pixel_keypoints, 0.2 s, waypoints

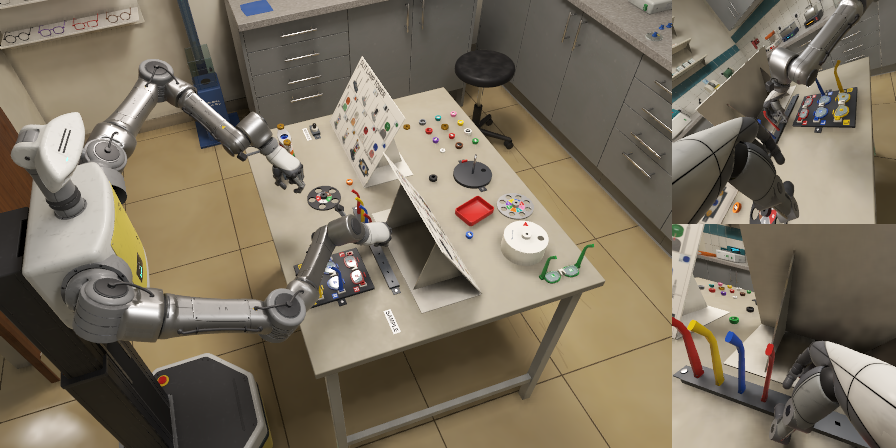R 121 50 1661, -3 35 94, 97 -22 12, 12, tips 16 31 122, 18 71 123, 7 47 80, -11 44 71. L -146 -109 1657, 7 67 74, -89 -29 34, 15, tips 16 -29 122, 18 -72 123, 7 -47 80, -11 -44 71. Base. Camera 1298, -7 -67 -74

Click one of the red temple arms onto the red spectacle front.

R539502502533522502539520501t500500500i500499500m500500500r500500500 L449405500448446501459451499t500500500i500501500m500500500r500500500 B500500500
